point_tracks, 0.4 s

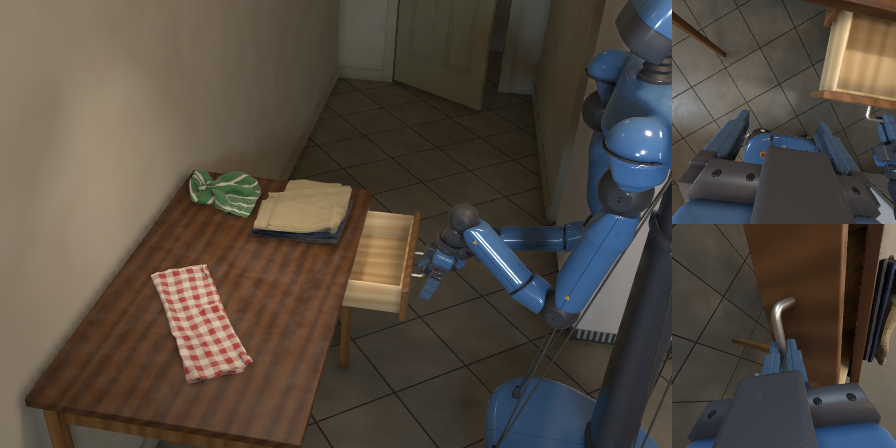R 273 130 2277, -82 39 42, -55 -75 -37, 11. L 242 155 1932, -33 76 56, 20 -53 83, 94. Base. Camera 2041, 3 -84 -54
0: (456.9, 250.1, 2.227)
1: (425.1, 268.1, 2.283)
2: (420.2, 260.9, 2.272)
10: (445.3, 248.1, 1.865)
11: (428.5, 269.2, 1.979)
12: (424.4, 294.7, 1.885)
base: (0.000, 0.000, 0.000)

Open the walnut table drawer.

0: (461.7, 250.3, 2.226)
1: (429.1, 267.3, 2.280)
2: (425.8, 262.5, 2.273)
10: (445.6, 247.9, 1.865)
11: (428.8, 269.0, 1.979)
12: (424.7, 294.5, 1.885)
